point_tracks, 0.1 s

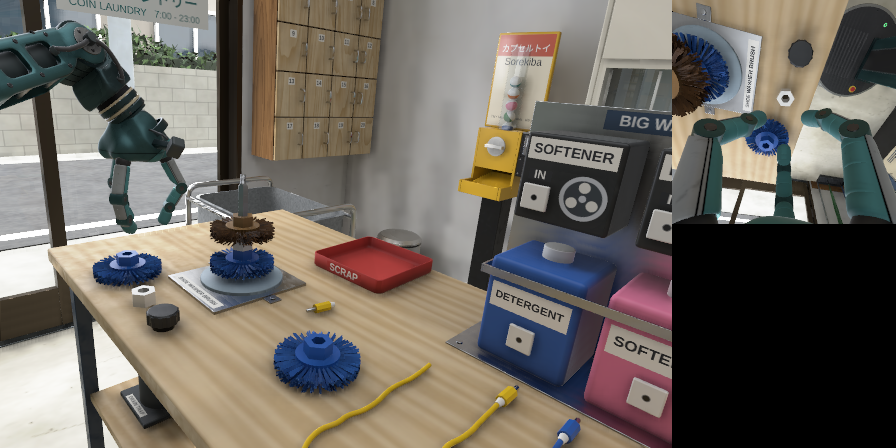R -302 -10 698, -7 95 30, -89 8 -44, 48, tips 0 -32 152, 28 16 153, -28 16 153. Base. Camera 366, 7 -95 -30
0: (134.5, 138.0, 0.662)
1: (163.1, 214.7, 0.714)
2: (115.2, 217.8, 0.683)
3: (0.000, -0.032, 0.152)
4: (0.028, 0.016, 0.153)
5: (-0.028, 0.016, 0.153)
base: (0.000, 0.000, 0.000)

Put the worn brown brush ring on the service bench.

0: (144.5, 105.3, 0.658)
1: (172.2, 185.2, 0.708)
2: (123.9, 186.4, 0.679)
5: (-0.029, 0.017, 0.153)
